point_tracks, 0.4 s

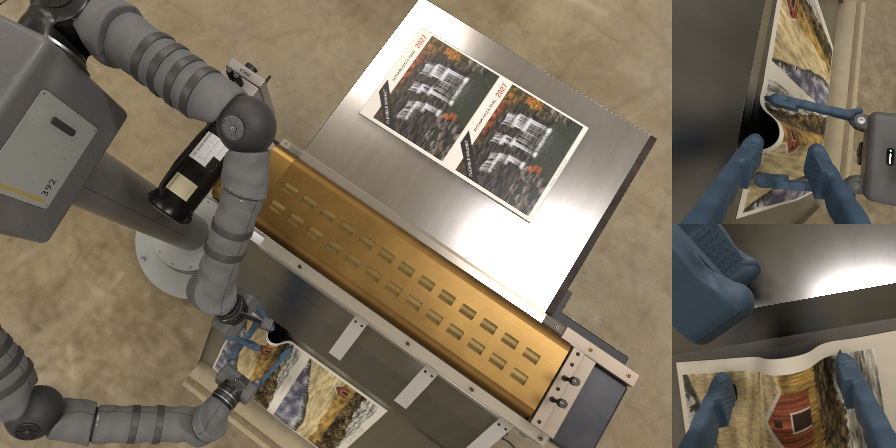R -173 306 1142, 50 -60 62, 82 57 -11, 94. L -184 268 1049, 24 55 80, -56 75 -34, 40. Camera 1889, 0 -19 -98
0: (240.3, 376.6, 1.067)
1: (252.2, 326.4, 1.148)
2: (286.7, 352.2, 1.136)
10: (238.3, 315.2, 0.953)
11: (251.4, 344.4, 1.038)
12: (266.8, 323.6, 1.059)

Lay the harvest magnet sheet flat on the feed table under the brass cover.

0: (243.4, 369.3, 1.081)
1: (255.5, 320.4, 1.161)
2: (288.8, 345.1, 1.149)
10: (246.7, 320.5, 0.993)
11: (258.7, 348.3, 1.078)
12: (273.6, 328.4, 1.099)
